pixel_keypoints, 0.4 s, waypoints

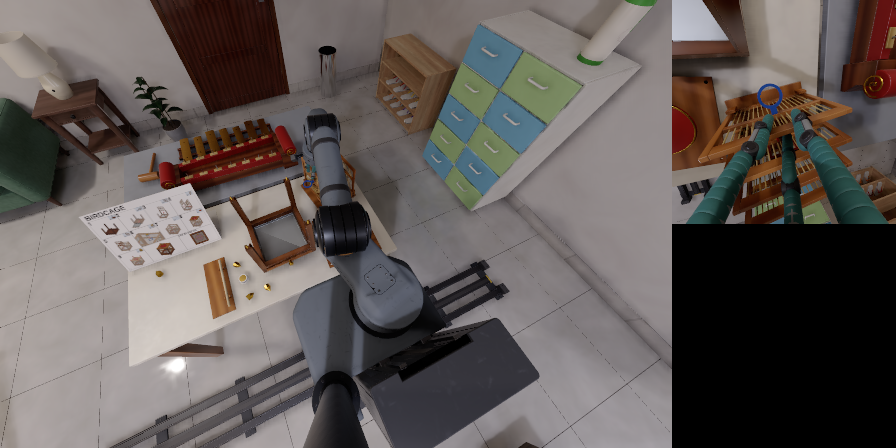R -111 -247 1125, -14 29 94, -88 -47 1, 33. Base. Camera 1054, 0 -49 -87

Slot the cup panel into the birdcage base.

R477401499478422500474420499 B500500500
